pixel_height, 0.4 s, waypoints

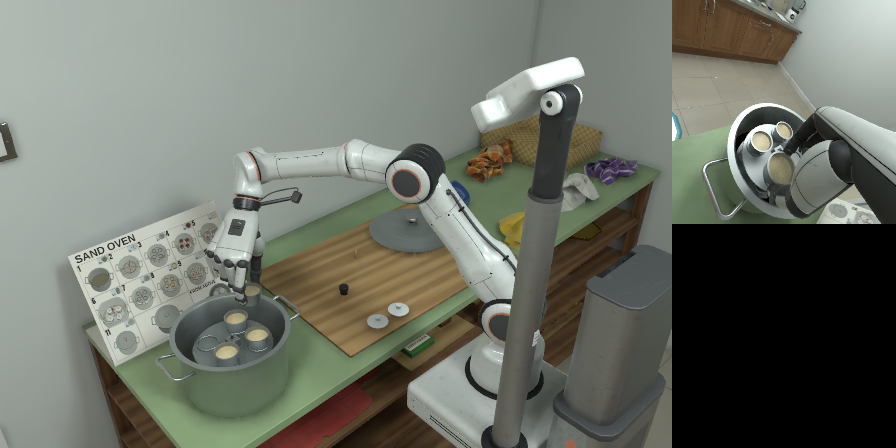R -228 894 1195, 1 100 1, -31 1 -95, 26, tips 21 34 176, 21 100 177, 9 64 89, -15 61 79, -31 60 72. Base. Camera 1110, -1 51 86, 100 2 0

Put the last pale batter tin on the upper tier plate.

R201314205499488502484t501510498i501491498m500499500r500500500l501500500 B500500500
